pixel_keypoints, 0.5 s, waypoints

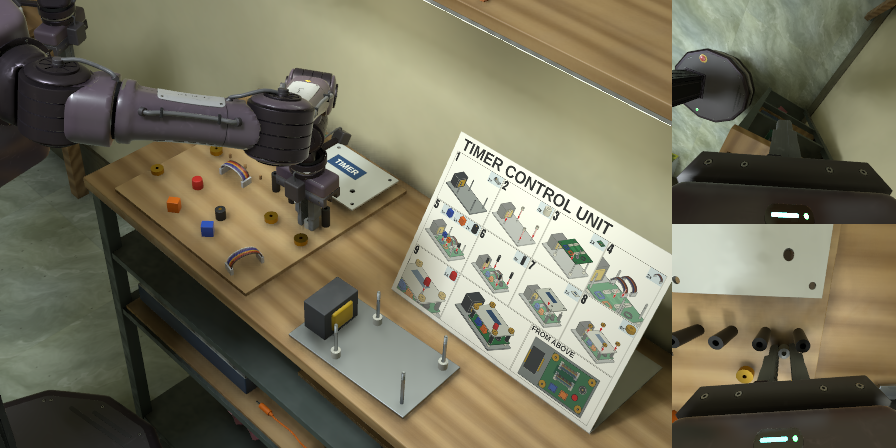R -50 -7 1940, 0 75 66, 77 42 -47, 15. L -525 -300 2100, 1 75 66, 35 -62 70, 0. Base. Camera 1307, 0 -75 -66

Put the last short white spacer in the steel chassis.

R472388480468464479477471483 L224193500238267501231277499 B500500500
